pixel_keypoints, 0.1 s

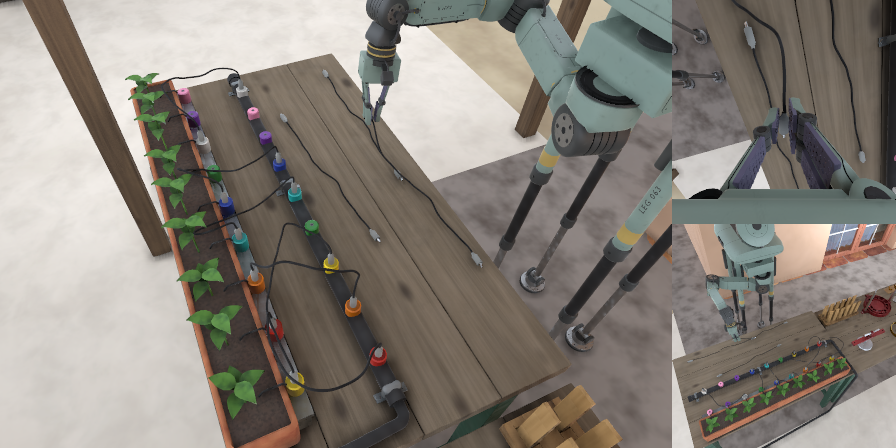R 88 -265 1161, -8 74 67, -98 5 -17, 11. Base. Camera 841, 0 -63 -78

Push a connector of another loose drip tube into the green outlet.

R541261512534341475527338479 B500500500
